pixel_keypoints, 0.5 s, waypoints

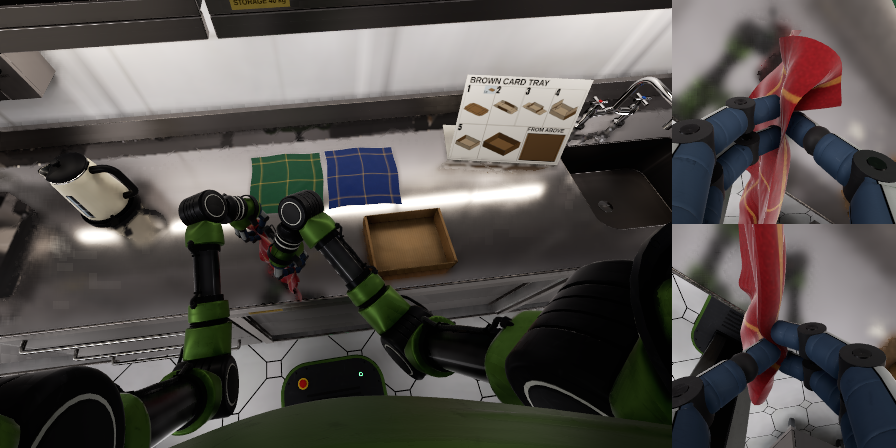R -113 116 818, 4 45 89, 68 -67 31, 0, tips 0 -11 143, 12 0 146, -12 1 146. L -225 25 869, 4 46 89, 68 -66 31, 0, tips 0 8 146, 12 -9 147, -12 -6 147. Base. Camera 928, 0 -48 -88

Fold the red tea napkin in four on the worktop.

R448540499454569498459561498t500524486i500480487m500480488 L407483498422510498417517498t500469480i500525487m500524486 B500500500
